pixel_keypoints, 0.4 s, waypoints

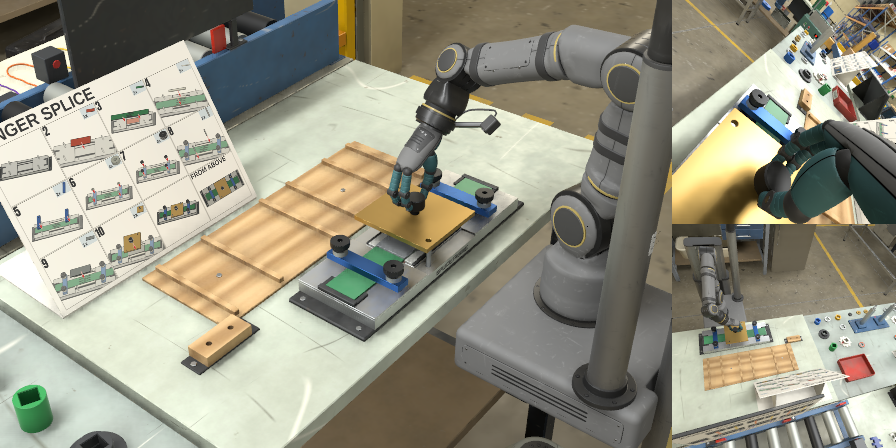R 124 -40 1525, 3 82 58, -77 38 -51, 24, tips 12 20 104, 20 57 105, 5 56 105. Base. Camera 953, -2 -81 -58

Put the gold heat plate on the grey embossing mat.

R577371504583463502570473506t502522493i498487496m500491496 B500500500
